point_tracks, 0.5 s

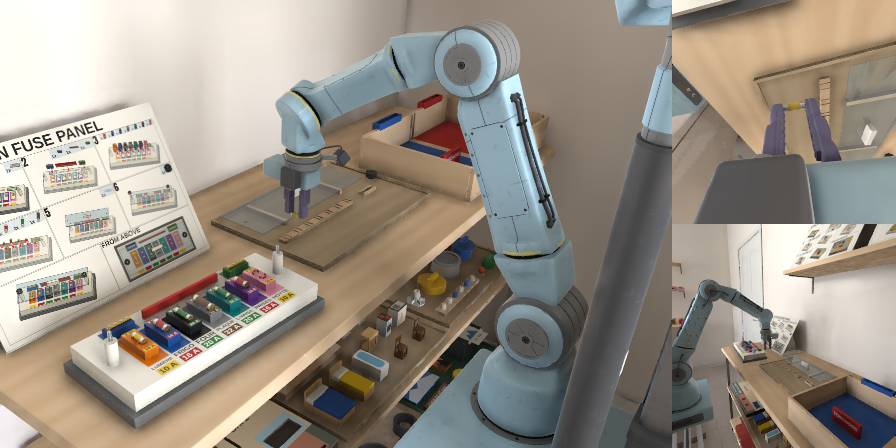R -65 -25 1248, -6 88 47, -80 -32 51, 22. Base. Camera 677, 5 -88 -47
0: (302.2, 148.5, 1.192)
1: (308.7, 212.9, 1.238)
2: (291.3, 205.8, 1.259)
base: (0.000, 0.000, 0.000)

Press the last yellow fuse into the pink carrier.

0: (276.1, 160.8, 1.084)
1: (279.4, 228.8, 1.135)
2: (270.7, 224.9, 1.146)
